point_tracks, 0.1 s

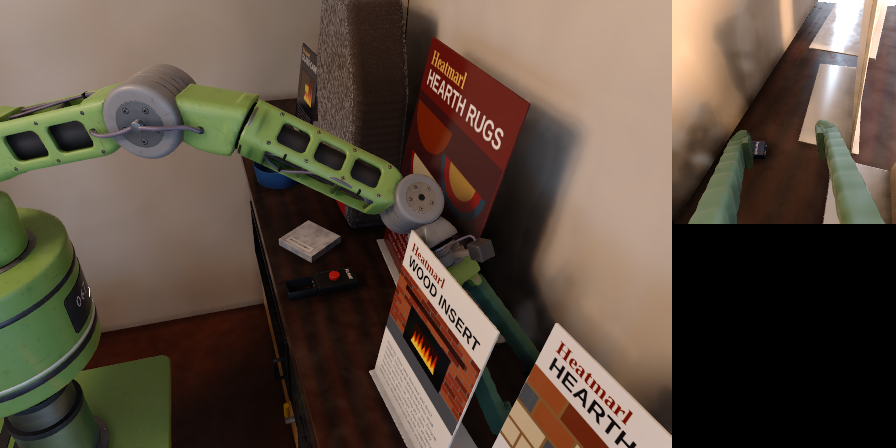R 265 249 684, 49 87 -8, -74 36 -57, 85. Camera 1703, 1 -82 -57
0: (479.3, 324.0, 0.694)
1: (541.4, 379.1, 0.714)
2: (502.9, 421.2, 0.654)

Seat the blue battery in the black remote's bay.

0: (479.7, 329.3, 0.698)
1: (552.7, 375.5, 0.721)
2: (503.7, 433.4, 0.641)
